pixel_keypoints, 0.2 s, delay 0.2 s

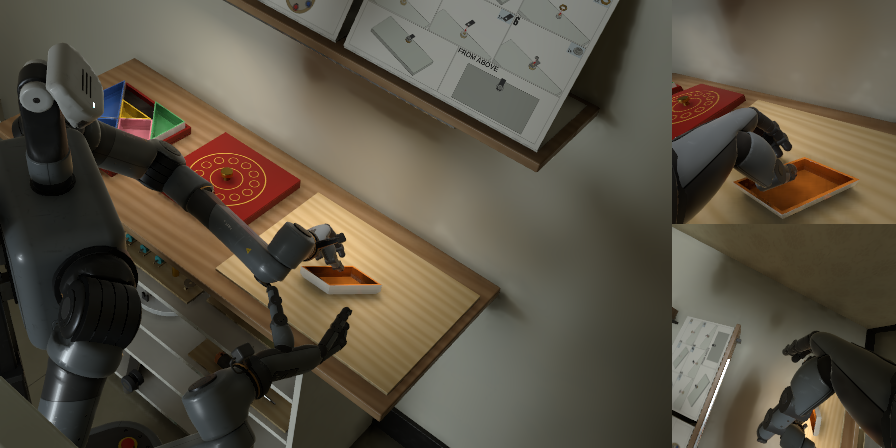R -43 127 1292, 13 -77 62, 91 35 24, 96, tips 17 -13 122, 29 106 123, 6 107 125, -18 107 121. L 5 78 1843, 44 61 66, 10 69 -71, 20, tips 17 -29 123, 25 -65 125, 6 -65 124, -13 -40 66. Base. Camera 1399, 12 -71 -69

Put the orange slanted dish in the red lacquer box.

R459724500 L475516509501573509499554509t500500500i500500500m500500500r500500500 B500500500
